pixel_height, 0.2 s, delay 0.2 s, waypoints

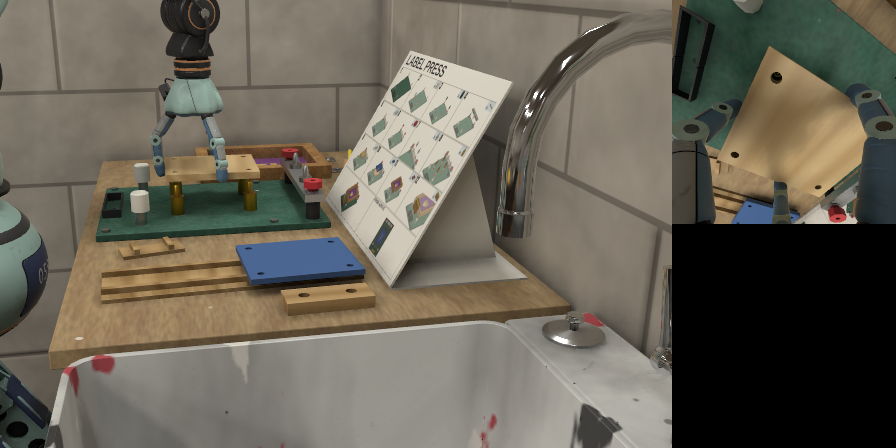R -235 311 1295, -1 100 -1, 98 1 21, 131, tips 0 -57 149, 73 36 146, -74 37 145. Base. Camera 391, 0 30 95, 100 -1 0

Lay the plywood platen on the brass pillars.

R196164080501499499486t500512500i466490506m534490507 B500500500
